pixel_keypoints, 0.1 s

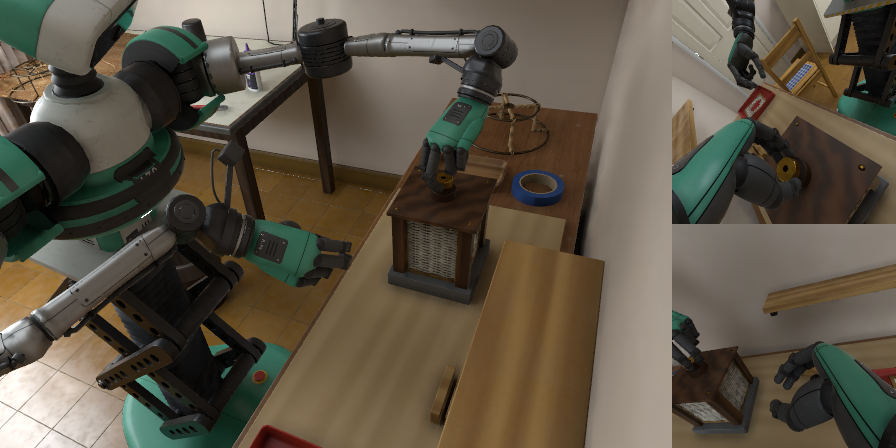R -4 34 752, 56 9 82, 76 35 -55, 20, tips 15 30 124, 24 64 125, 7 64 125, -10 40 66, -22 39 59. L 186 -82 876, 10 78 62, 74 -48 48, 27, tips 18 -25 125, 24 -66 126, 5 -68 126, -10 -43 57, -22 -41 52. Base. Camera 1533, -10 -77 -63

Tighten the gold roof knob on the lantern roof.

R444525500485524501507541498t500500500i500499500m500499500r500500500l500500500 L607334500615418501595438499t500502500i500498500m500497500r500500500l500500500 B500500500
